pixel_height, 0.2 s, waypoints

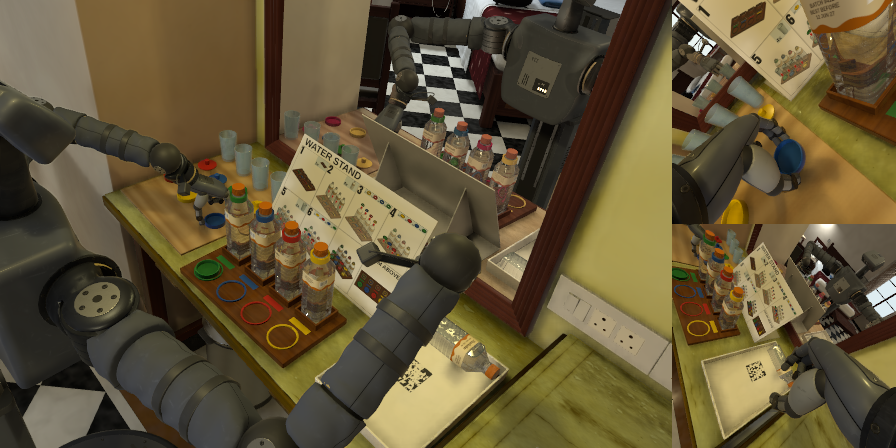R 178 654 626, 0 100 0, 18 0 98, 24, tips 15 20 124, 15 74 126, 6 44 74, -10 40 66, -22 39 60. L -249 943 1195, -1 100 1, -91 0 -41, 51, tips 15 -14 125, 24 -80 125, 6 -80 125, -10 -40 65, -21 -39 58. Base. Camera 966, 5 62 79, 100 -7 0

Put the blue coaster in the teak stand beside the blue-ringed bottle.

R417308312500500500501t500501500i500500499m500500500r500500500l500500500 L200219051500500500484t500486498i499509499m500507499r500500496l501499496 B500500500
